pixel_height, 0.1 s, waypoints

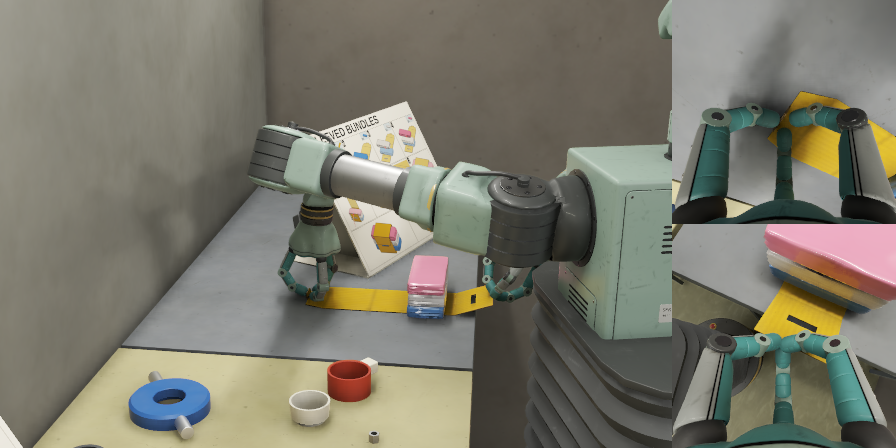R 276 645 1514, -62 77 -18, 13 32 94, 0, tips 0 -11 138, 5 1 135, -7 3 137. L -53 671 1577, -8 100 2, 63 4 78, 14, tips 0 15 133, 13 -7 132, -14 -8 133. Base. Camera 674, 0 32 95, 100 1 0

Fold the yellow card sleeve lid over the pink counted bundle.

R481286039500501500500t500496504i505505506m499502502 L309297000500500501502t500502501i499501499m497498502 B500500500
